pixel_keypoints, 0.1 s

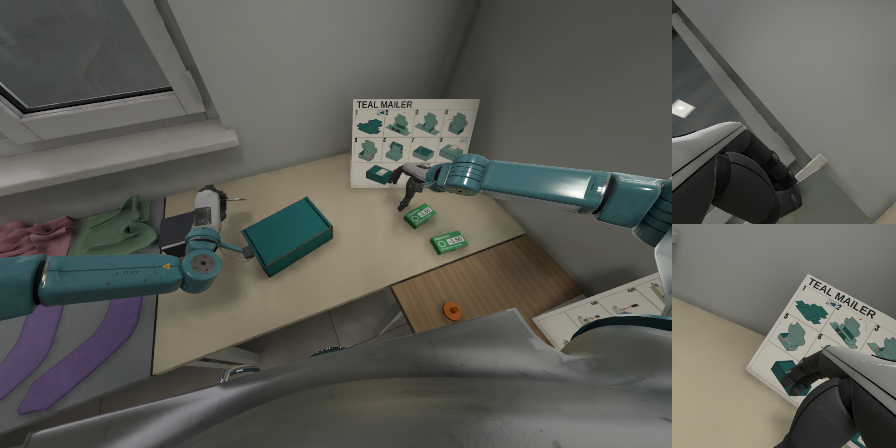R 179 -90 658, -30 50 81, -12 -86 49, 84, tips 15 -3 125, 22 97 125, 4 96 125. L -300 -64 589, -17 -29 94, 13 94 31, 0, tips 15 -40 123, 21 -50 125, 5 -52 124. Base. Head -13 56. Camera 643, 0 -56 -83

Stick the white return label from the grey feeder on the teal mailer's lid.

R584409499564477496555431502t500500500i500500500m500500500 L369479500387468500385457499t502489496i499511495m500504498 B499502501
